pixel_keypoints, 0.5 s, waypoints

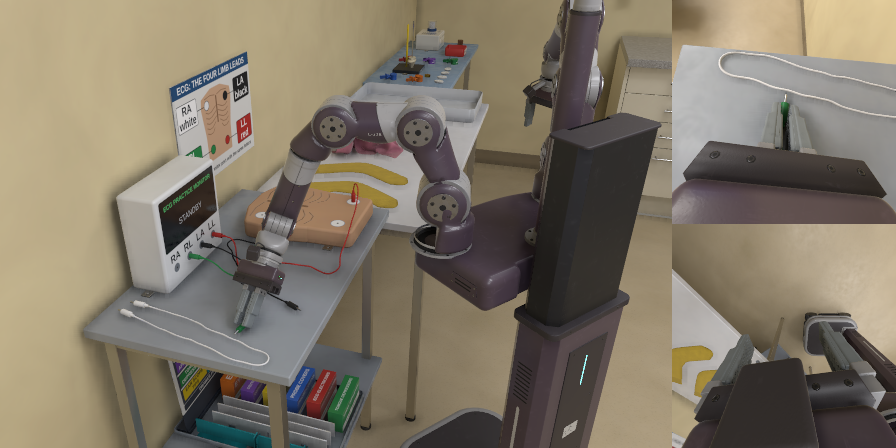R 605 -282 1779, 4 81 58, 67 41 -62, 94. L -195 204 1295, -31 92 -22, -89 -21 40, 11. Base. Camera 805, -1 -88 -47

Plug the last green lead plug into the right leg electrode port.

R712296500 L433529500408604503414607502 B500500500
